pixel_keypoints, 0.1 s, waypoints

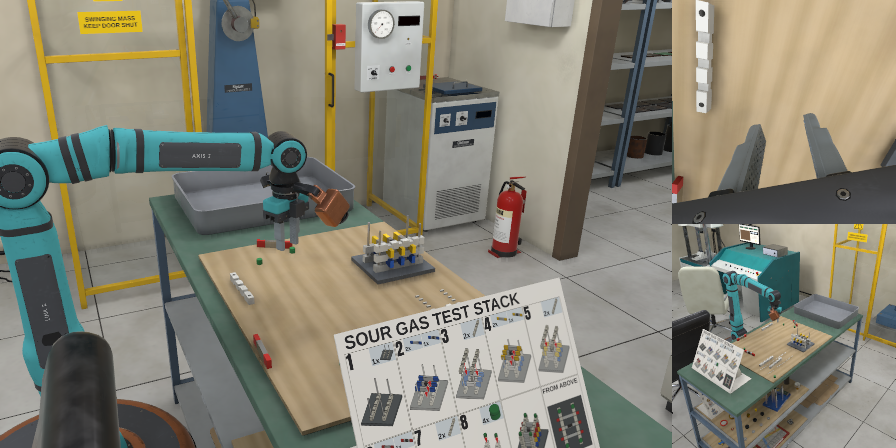R -117 43 1497, 0 92 39, 62 -31 72, 37. Base. Camera 758, 1 -92 -39

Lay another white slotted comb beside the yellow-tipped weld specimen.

R416476491408549495429541488 B500501500
